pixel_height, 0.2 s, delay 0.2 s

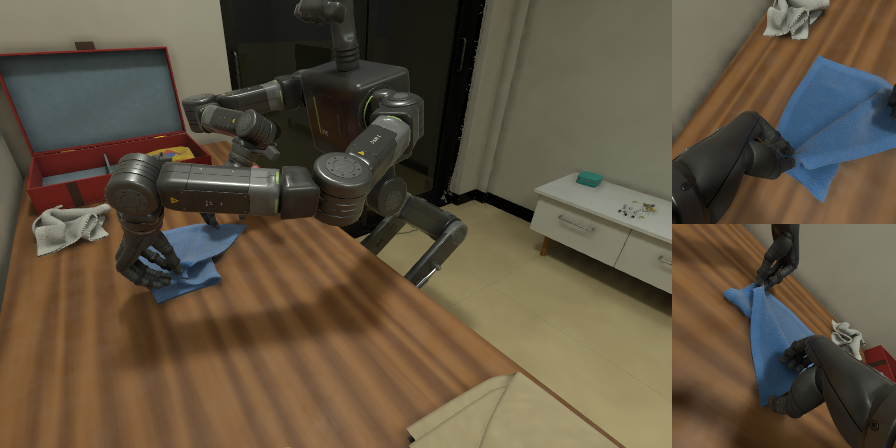R -258 434 766, 0 100 0, -78 -1 -62, 52, tips 14 13 124, 22 80 125, 4 79 125, -12 79 121, -28 82 109. L -316 428 558, 36 90 24, 93 -35 -9, 2, tips 15 -34 126, 21 -50 125, 4 -52 125, -12 -47 121, -27 -49 109. Base. Camera 471, 0 51 86, 100 0 0

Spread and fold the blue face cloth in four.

R229220033499502501499t501501500i499500500m500500500r500500500l499500500 L169269043500500500498t501479493i499508497m500503499r500499500l500499500 B500500500
